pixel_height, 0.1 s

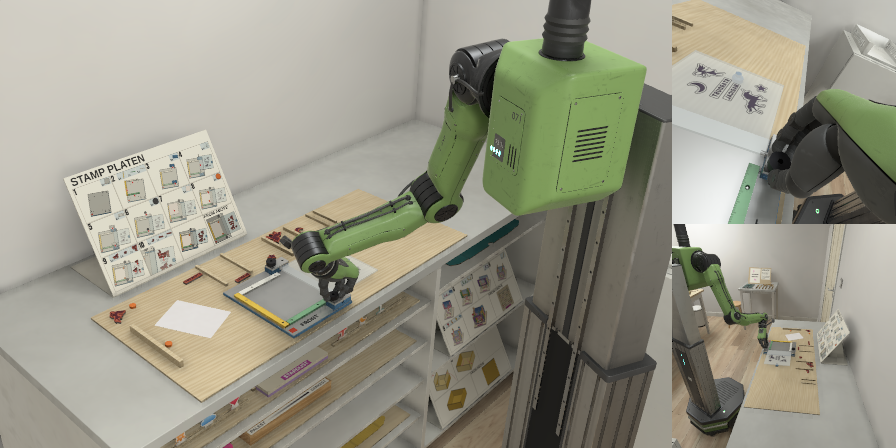R 10 1014 1485, -11 97 19, 76 -4 64, 19, tips 16 30 124, 24 64 126, 6 64 125, -10 42 56. Base. Camera 1067, 1 49 87, 100 -2 0

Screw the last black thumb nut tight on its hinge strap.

R332292054495485496504t500497500i499503500m500502500r500500501 B500500500
